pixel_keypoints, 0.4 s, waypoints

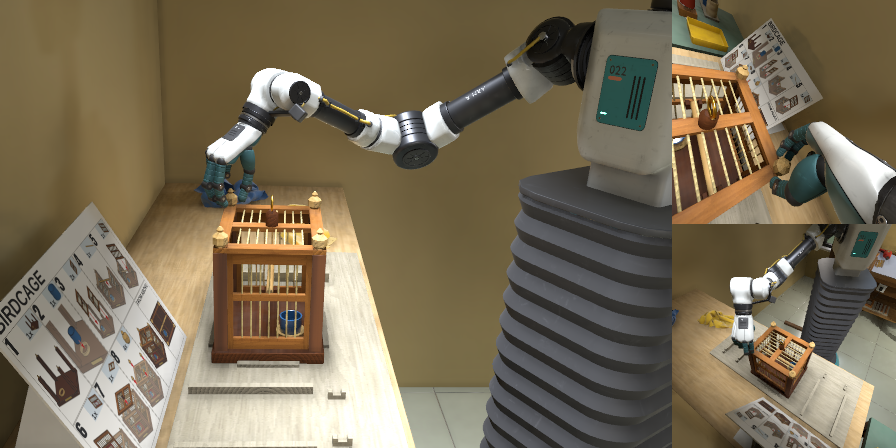R -197 -51 1206, -6 93 36, -74 20 -64, 29, tips 15 25 124, 24 69 125, 6 69 125, -10 41 64, -21 39 59. Base. Camera 621, 5 -94 -34

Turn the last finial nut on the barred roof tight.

R395366501399453504392464496t500500500i500500500m500500500r500499502l500500500 B500500500
